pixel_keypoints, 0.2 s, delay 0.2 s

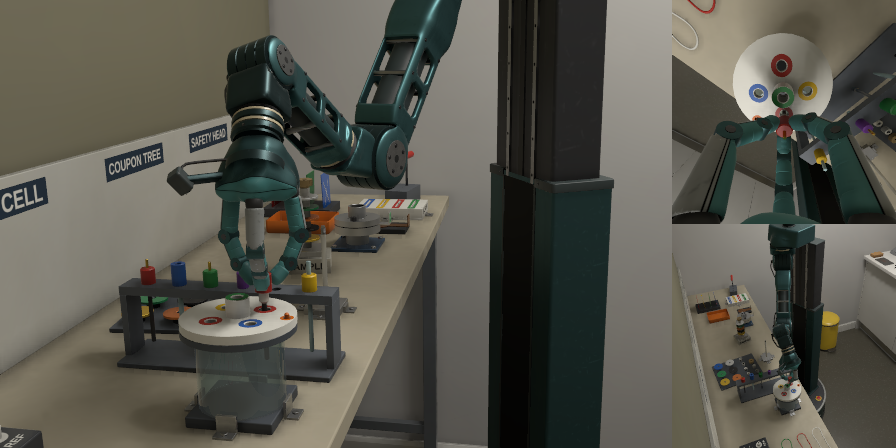R -85 58 910, 3 97 23, 4 -23 97, 13, tips 0 -15 152, 14 8 152, -13 7 152. Base. Camera 423, -3 -97 -23

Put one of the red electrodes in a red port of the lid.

R423454507426609514429600499t500516492i480488487m520488486 B500500500
